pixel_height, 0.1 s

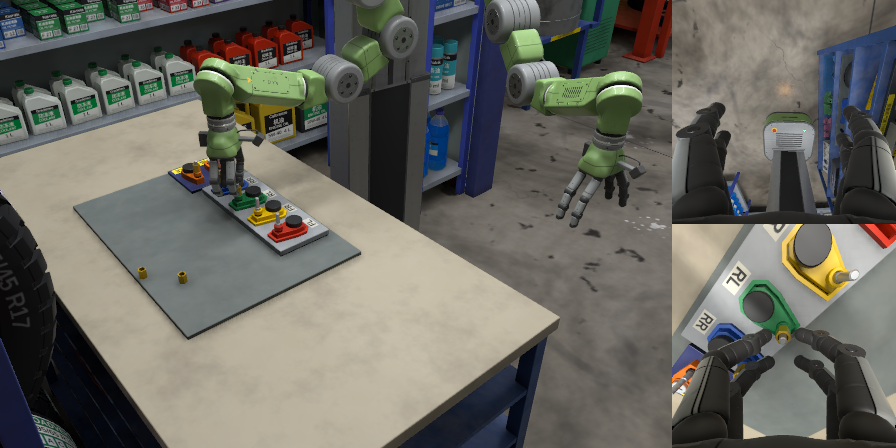R -252 750 1281, 0 100 0, -9 0 -100, 25, tips 18 -21 146, 18 20 146, -18 20 147, -18 -20 146. L 533 749 1176, 0 100 0, -86 0 -51, 126, tips 18 74 147, 18 -74 147, -18 -74 147, -18 74 147. Base. Camera 826, -1 55 83, 100 1 0

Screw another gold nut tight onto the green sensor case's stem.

R228188076500442500500t500500499i500500500m500501500r500500500 L591206076500500500500 B500500500
